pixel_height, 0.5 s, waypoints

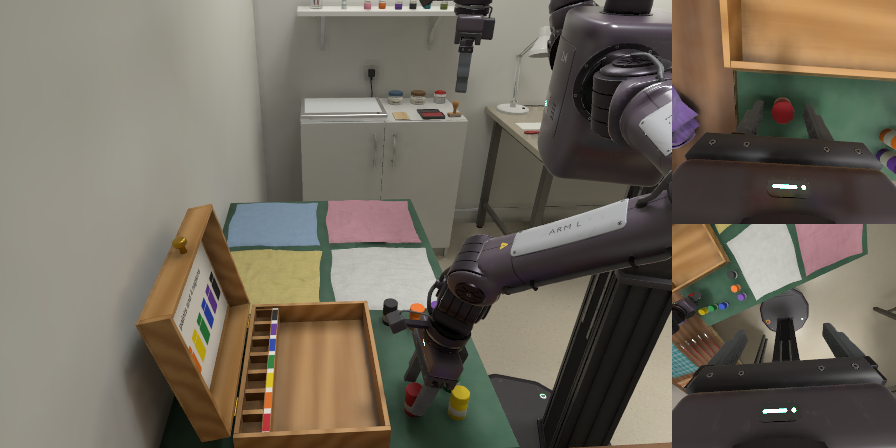R 254 214 955, 0 100 0, 25 0 97, 110. L 136 633 539, -26 96 -1, -4 0 100, 58. Base. Camera 681, 0 50 87, 100 -1 0

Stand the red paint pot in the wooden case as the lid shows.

R461078467500500500500 L414390048500500500490 B500500500
